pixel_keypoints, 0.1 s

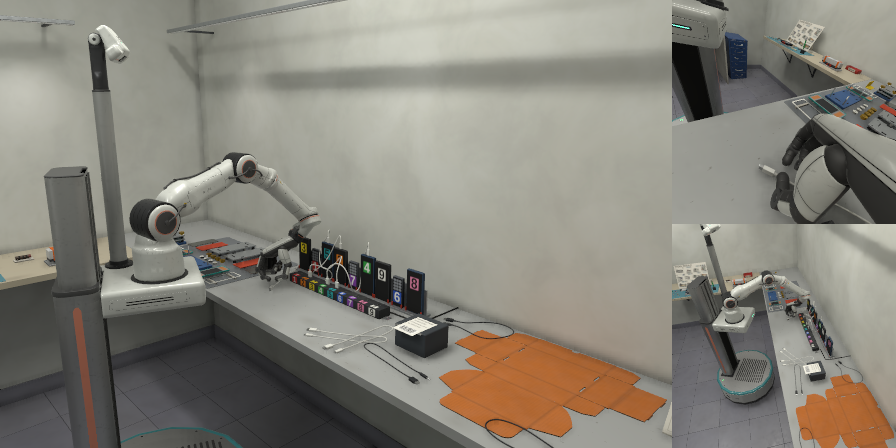R -249 231 2154, -3 100 -9, -97 0 25, 3, tips 24 49 154, 25 85 156, 9 62 105, -14 57 94, -30 55 85. Base. Camera 1538, -1 -97 -24

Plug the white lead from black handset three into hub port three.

R435541501438586500436587499t500501501i500500500m500500500r500500500l500500500 B500500500
